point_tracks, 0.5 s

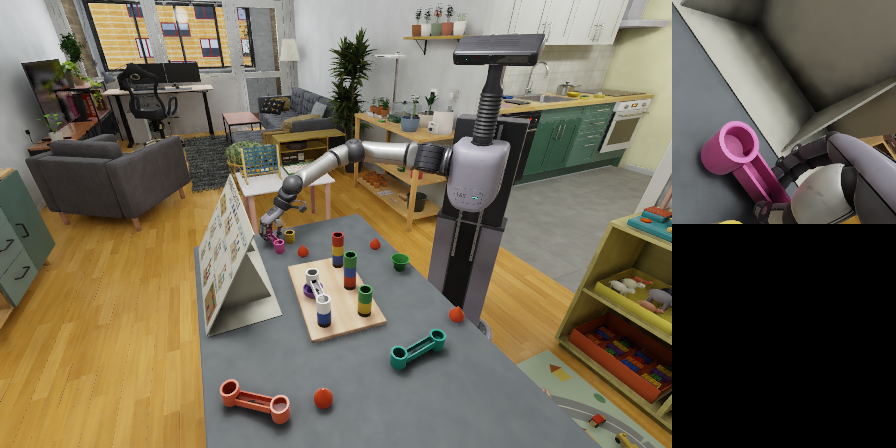R -226 49 1140, 0 87 49, -86 25 -44, 20, tips 13 20 105, 19 53 105, 6 53 106, -8 34 55. Base. Camera 636, 0 -87 -49
0: (267.8, 206.7, 1.081)
1: (276.8, 235.3, 1.149)
2: (266.1, 238.4, 1.131)
3: (0.013, 0.020, 0.105)
4: (0.019, 0.053, 0.105)
5: (0.006, 0.053, 0.106)
6: (-0.008, 0.034, 0.055)
base: (0.000, 0.000, 0.000)

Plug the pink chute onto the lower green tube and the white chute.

0: (275.8, 195.4, 0.985)
1: (282.0, 227.8, 1.051)
2: (276.3, 230.3, 1.037)
3: (0.014, 0.037, 0.101)
4: (0.019, 0.043, 0.103)
5: (0.005, 0.048, 0.103)
6: (-0.008, 0.034, 0.051)
